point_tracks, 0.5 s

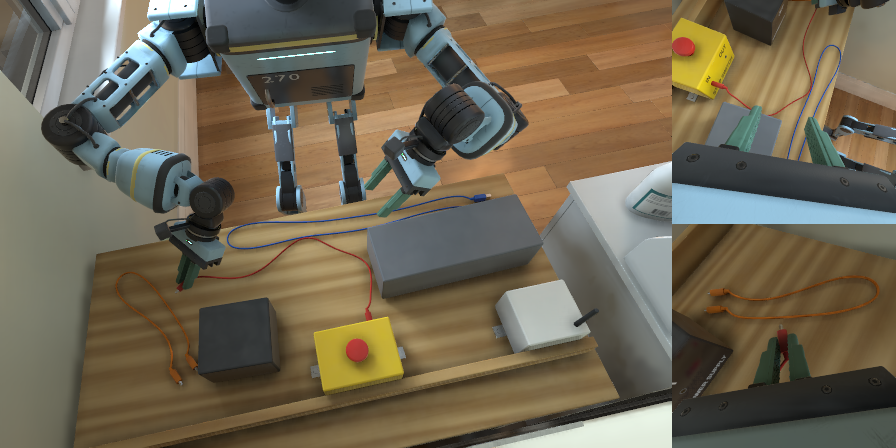R -328 123 898, -40 84 36, -78 -52 35, 12. L 80 -50 784, -52 60 61, -33 -80 50, 56. Base. Camera 869, -6 -51 -86
0: (199.4, 233.5, 0.855)
1: (188.8, 283.6, 0.893)
2: (179.3, 275.4, 0.904)
10: (417.6, 152.3, 0.710)
11: (369.7, 181.6, 0.803)
12: (385.0, 212.6, 0.765)
base: (0.000, 0.000, 0.000)

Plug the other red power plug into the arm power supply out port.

0: (225.0, 213.0, 0.857)
1: (223.6, 267.1, 0.889)
2: (215.3, 264.8, 0.893)
10: (409.4, 162.1, 0.644)
11: (361.2, 196.5, 0.732)
12: (368.4, 217.4, 0.709)
